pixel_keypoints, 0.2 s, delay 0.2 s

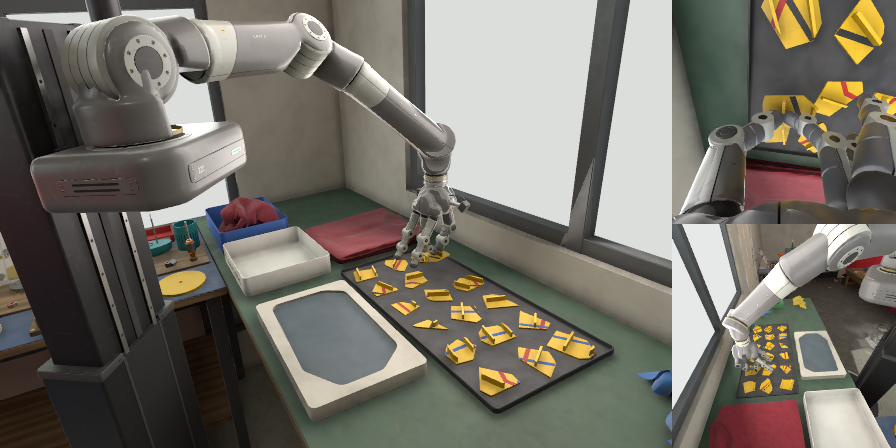R 269 61 1135, 9 92 37, -84 27 -47, 0, tips 0 -12 175, 30 103 173, 0 8 177, -30 106 172. Base. Camera 560, -8 -93 -36

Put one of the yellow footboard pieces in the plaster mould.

R586476420590542422583545421t500515493i500495503m500477488r500502499 B500500500
